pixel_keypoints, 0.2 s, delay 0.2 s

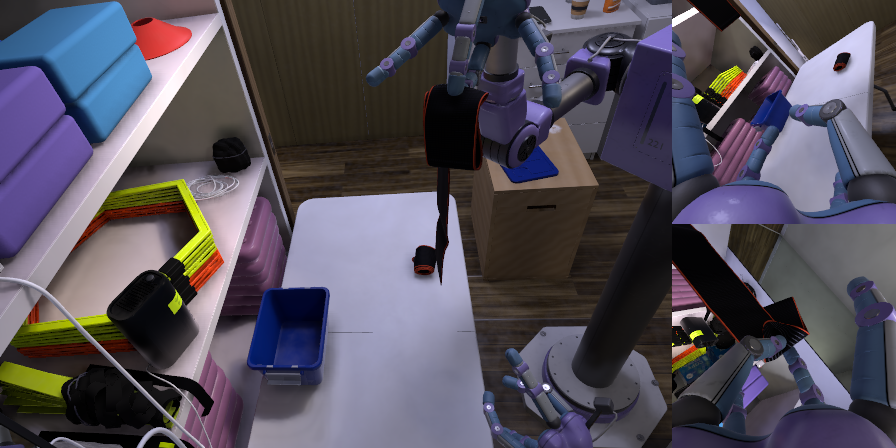R 167 -184 605, -33 93 -19, -34 -31 -89, 1, tips 0 -9 180, 116 0 177, -2 12 181, -126 0 173. L 322 327 870, -52 -46 72, 83 -47 30, 30, tips 0 25 179, 146 0 157, 0 -25 179, -146 0 157. Camera 1140, -15 -71 -69

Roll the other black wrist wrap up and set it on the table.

R645185500622300497621290503t500510494i500500500m502483490r497500498 L717823500i501500500m500500500r500500500
